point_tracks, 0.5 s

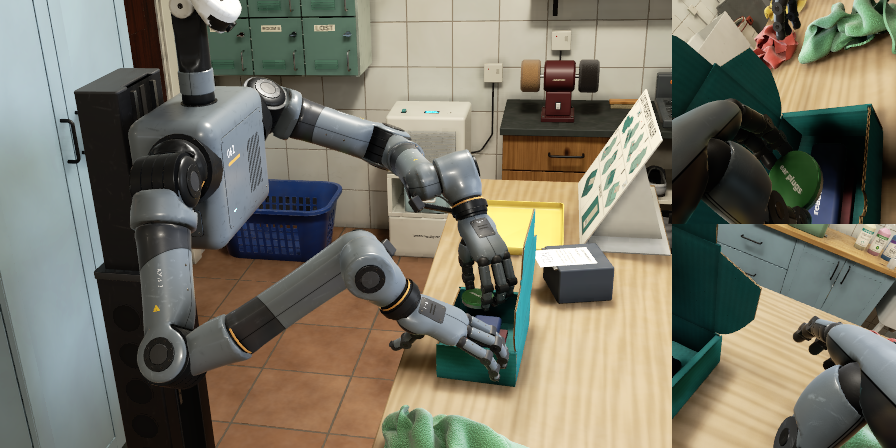R 175 205 1343, 14 75 65, 95 7 -29, 96, tips 17 -36 108, 32 129 107, 6 131 108, -20 123 108. L 257 123 1541, 6 92 39, -39 -34 86, 50, tips 16 -14 124, 27 -81 125, 6 -79 124, -15 -74 121. Base. Camera 1688, -5 -92 -39
0: (443.0, 301.7, 1.265)
1: (411.1, 350.5, 1.360)
2: (485.0, 359.1, 1.326)
3: (0.017, -0.036, 0.108)
4: (0.032, 0.129, 0.107)
5: (0.006, 0.131, 0.108)
6: (-0.020, 0.123, 0.108)
10: (479.0, 230.5, 1.494)
11: (468.6, 284.1, 1.571)
12: (489.4, 299.9, 1.511)
13: (0.016, -0.014, 0.124)
14: (0.027, -0.081, 0.125)
15: (0.006, -0.079, 0.124)
16: (-0.015, -0.074, 0.121)
base: (0.000, 0.000, 0.000)

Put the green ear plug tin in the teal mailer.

0: (443.1, 301.8, 1.265)
1: (411.2, 350.5, 1.360)
2: (485.0, 359.2, 1.326)
3: (0.017, -0.037, 0.106)
4: (0.031, 0.130, 0.106)
6: (-0.020, 0.131, 0.104)
10: (482.9, 246.7, 1.505)
11: (474.5, 300.8, 1.575)
12: (490.8, 313.7, 1.528)
13: (0.019, -0.026, 0.122)
14: (0.026, -0.073, 0.123)
15: (0.006, -0.076, 0.124)
